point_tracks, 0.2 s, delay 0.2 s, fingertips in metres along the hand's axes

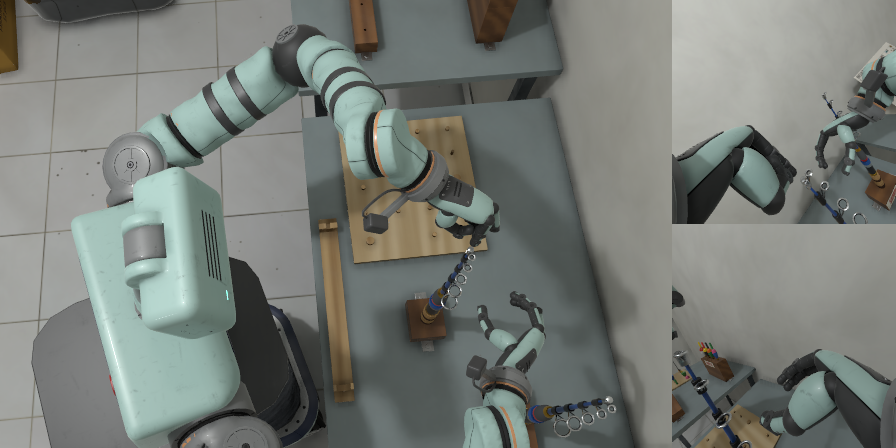R 237 118 909, -28 -60 75, 95 -30 11, 38, tips 13 14 104, 18 64 105, 4 65 105. L 181 20 831, 25 54 81, -94 -7 33, 0, tips 18 -38 68, 14 -40 105, 5 -37 62. Base. Camera 1305, 0 -34 -94
0: (543.2, 369.2, 0.818)
1: (480.8, 311.4, 0.906)
2: (517.4, 298.8, 0.912)
3 thumb: (0.013, 0.014, 0.104)
4 index: (0.018, 0.064, 0.105)
5 middle: (0.004, 0.065, 0.105)
10: (465.4, 185.1, 0.735)
11: (465.0, 238.0, 0.835)
12: (480.3, 239.1, 0.828)
13 thumb: (0.018, -0.038, 0.068)
14 index: (0.014, -0.040, 0.105)
15 middle: (0.005, -0.037, 0.062)
base: (0.000, 0.000, 0.000)

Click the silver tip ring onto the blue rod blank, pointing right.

0: (543.0, 369.0, 0.818)
1: (480.5, 311.4, 0.905)
2: (517.5, 298.6, 0.912)
4 index: (0.018, 0.064, 0.106)
5 middle: (0.004, 0.065, 0.106)
10: (457.7, 196.0, 0.736)
11: (463.2, 241.2, 0.840)
12: (478.4, 242.1, 0.832)
